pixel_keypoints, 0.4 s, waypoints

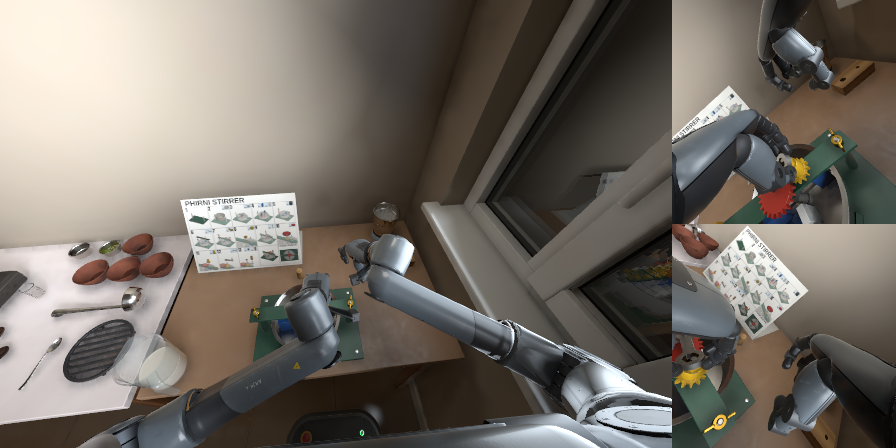R 53 132 665, -1 68 73, -46 -65 60, 24, tips 17 18 108, 26 74 109, 6 44 75, -13 40 66. L -36 211 629, 1 66 75, 3 75 -66, 20, tips 17 -30 123, 25 -63 124, 6 -72 125, -14 -43 57. Base. Head -4 46. Camera 798, 0 -70 -72

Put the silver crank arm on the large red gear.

R519497515520542520510530510t500500500i500501500m500500500r500500499 L483578497486625486486595506t500510500i501488501m500496500r500502506 B500500500 E496497
